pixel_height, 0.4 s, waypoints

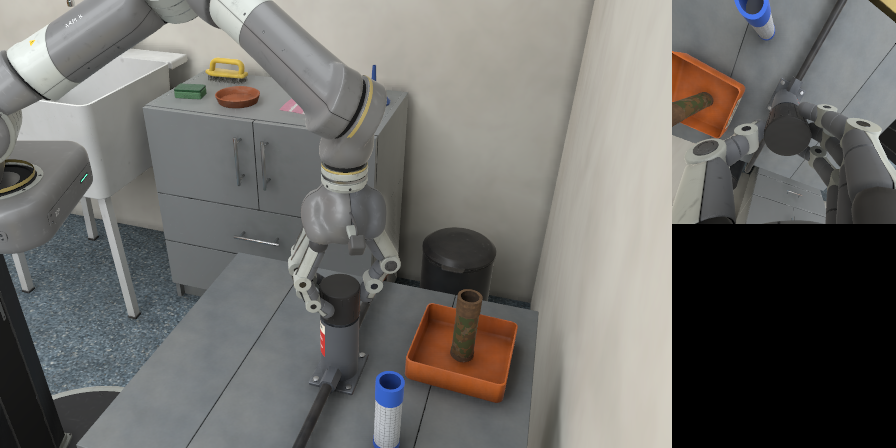R 10 540 701, -1 100 0, -99 -1 -11, 50, tips 0 -34 175, 30 26 176, 0 40 178, -30 26 176. Camera 696, 0 52 85, 100 0 0

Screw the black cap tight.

R340291156500597499485t500526491i500493498m500475495r500492498
